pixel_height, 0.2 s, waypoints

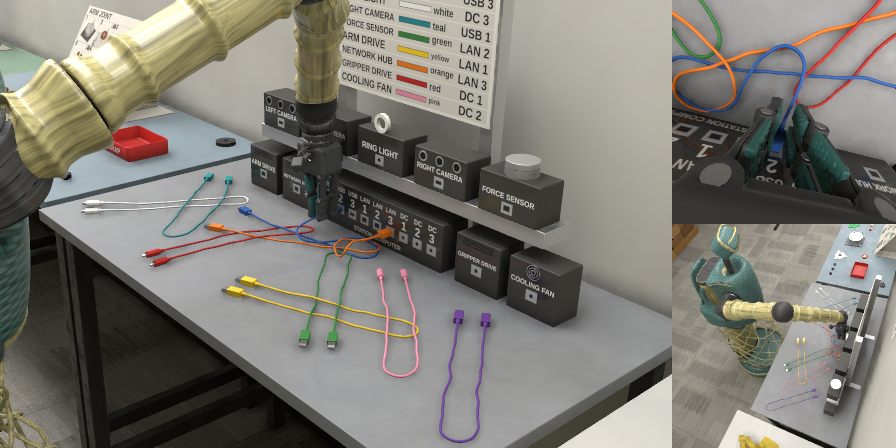R -18 698 1705, 7 100 6, -64 0 77, 15. Camera 751, 1 39 92, 100 -1 0

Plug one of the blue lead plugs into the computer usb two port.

R324207053501500499485
